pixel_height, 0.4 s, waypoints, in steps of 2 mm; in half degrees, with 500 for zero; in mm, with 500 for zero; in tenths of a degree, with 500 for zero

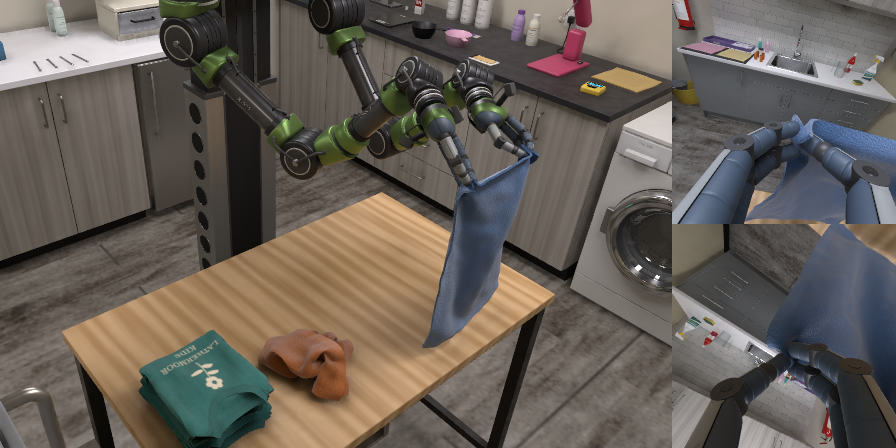R 275 584 1045, 46 70 -54, 28 46 84, 0, tips 0 -2 144, 12 14 145, -12 10 148. L 432 592 1188, 63 38 -68, -69 -11 -71, 0, tips 0 24 143, 12 7 143, -12 10 140. Base. Camera 1851, 3 56 83, 100 -5 0

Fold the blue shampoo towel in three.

R467179634499500499500t500514493i500493497m500484493 L529151630500500499500t500474489i500515489m500512492 B500500500
